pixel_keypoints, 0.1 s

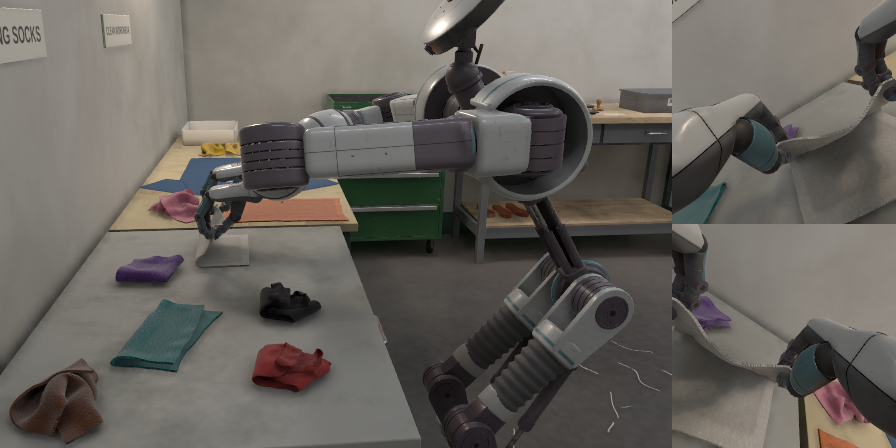R -340 -41 1797, -37 90 23, -92 -32 -23, 0, tips 22 51 151, 30 71 154, 6 70 153. L -311 19 1603, -38 88 29, 92 34 20, 0, tips 22 -50 151, 29 -70 154, 6 -68 152. Base. Camera 1394, 1 -95 -30

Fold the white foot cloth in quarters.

R405427504390485503383480503t501507498i499492497m500498499 L403455505388518503381513503t501492497i500507498m500500500 B500500500
